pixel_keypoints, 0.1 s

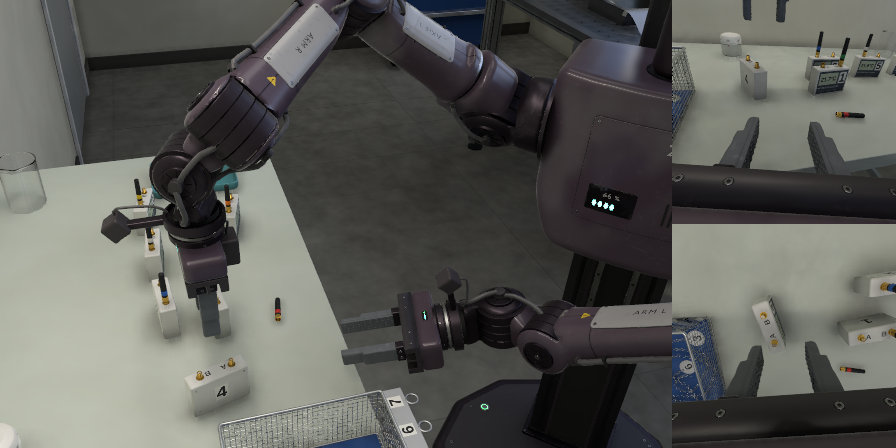R -160 111 825, -1 83 56, -32 -54 78, 42. L 20 161 912, -98 17 10, -1 -56 83, 50. Camera 692, 1 -83 -56

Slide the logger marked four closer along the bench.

R361530480382670484363625479 L599652500
